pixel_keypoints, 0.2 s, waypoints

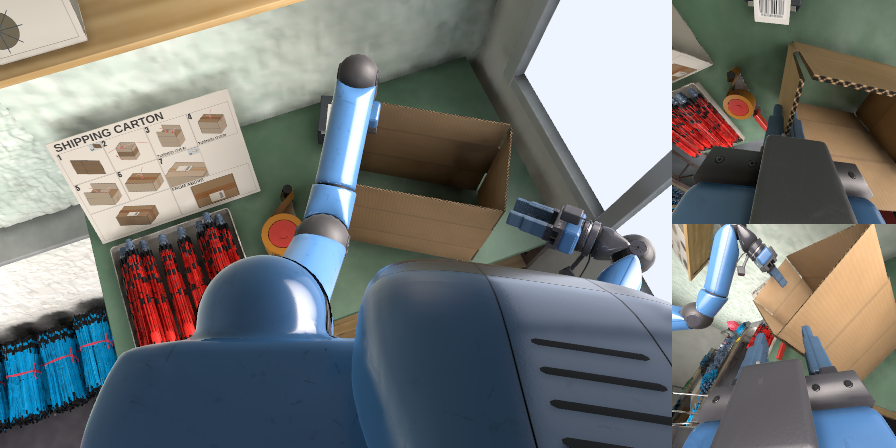R 365 -24 1184, -87 -36 33, 48 -44 76, 50. L 39 -183 1297, -1 42 91, 98 16 -7, 7. Base. Camera 1416, 0 -37 -93

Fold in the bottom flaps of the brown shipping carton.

R728512507662498493675463518 L519327501522376501513374501
